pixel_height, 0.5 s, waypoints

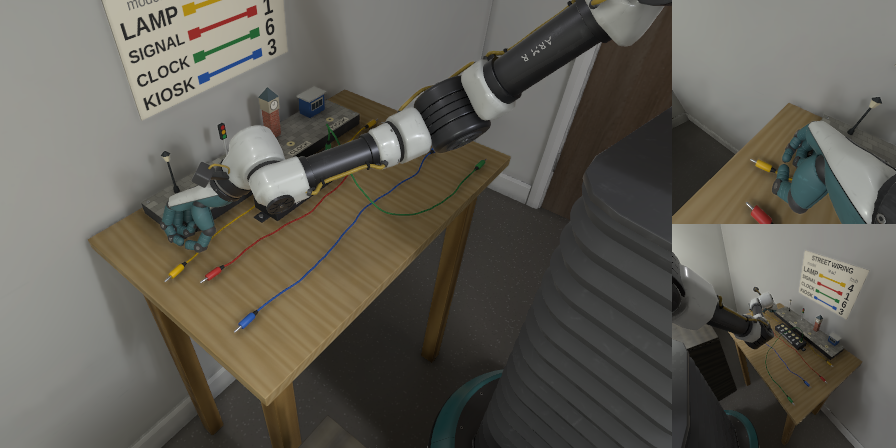R -268 603 575, -21 88 -42, -89 0 46, 0, tips 18 36 104, 19 55 104, 6 43 73, -10 40 65, -21 39 58. Base. Camera 633, -1 69 73, 100 1 0

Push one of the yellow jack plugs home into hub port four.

R183248029500500500506t499496503i498507503m500500502r500500502l500500502 B500500500
